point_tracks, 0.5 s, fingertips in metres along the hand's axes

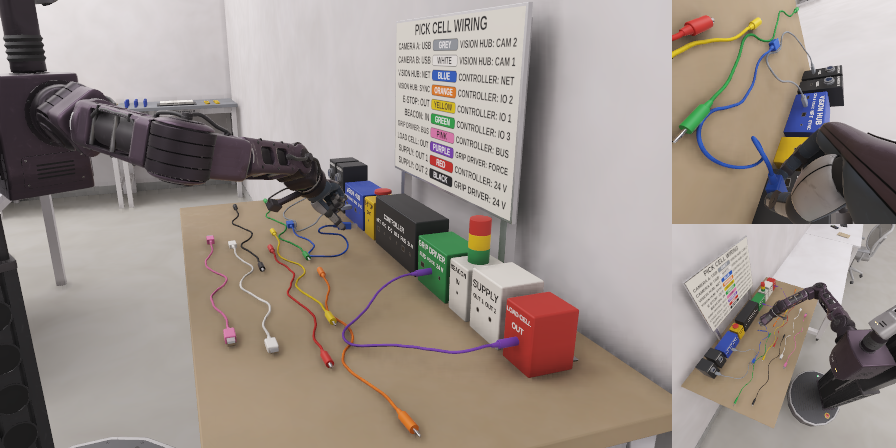R 9 -1 1138, 60 75 26, -4 -30 95, 4, tips 12 28 104, 13 51 106, 5 38 53, -9 36 47, -18 35 43. Base. Camera 417, -2 -95 -30
0: (303.4, 177.8, 1.107)
1: (339.6, 224.5, 1.126)
2: (339.0, 221.1, 1.149)
3 thumb: (0.012, 0.028, 0.104)
4 index: (0.013, 0.051, 0.106)
5 middle: (0.005, 0.038, 0.053)
6 ring: (-0.009, 0.036, 0.047)
7 little: (-0.018, 0.035, 0.043)
base: (0.000, 0.000, 0.000)

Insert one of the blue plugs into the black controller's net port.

0: (301.1, 181.0, 1.134)
1: (336.3, 223.9, 1.172)
2: (333.7, 221.3, 1.190)
3 thumb: (0.017, 0.049, 0.095)
4 index: (0.017, 0.029, 0.096)
7 little: (-0.018, 0.034, 0.044)
